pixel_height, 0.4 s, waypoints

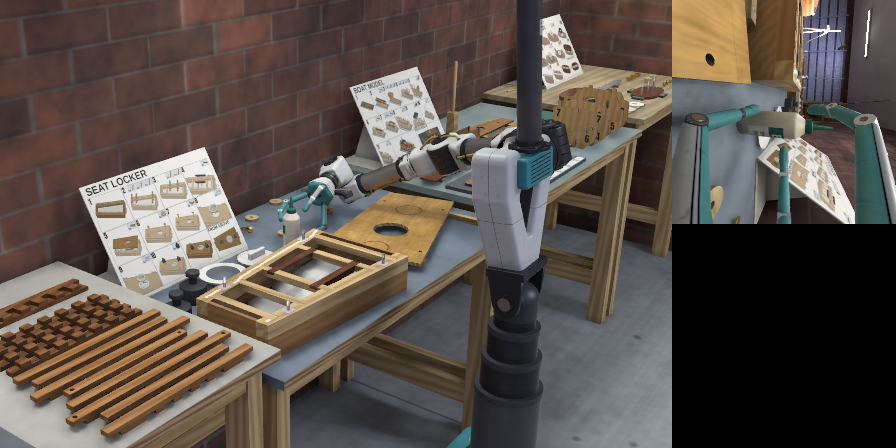R -92 887 2218, -35 18 -92, -52 -85 3, 82, tips 0 -48 199, 41 24 199, -41 23 199. Base. Camera 971, 0 37 93, 100 -1 0

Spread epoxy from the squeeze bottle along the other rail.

R295226073500500500501t500501500i500500500m499500500 B500500500
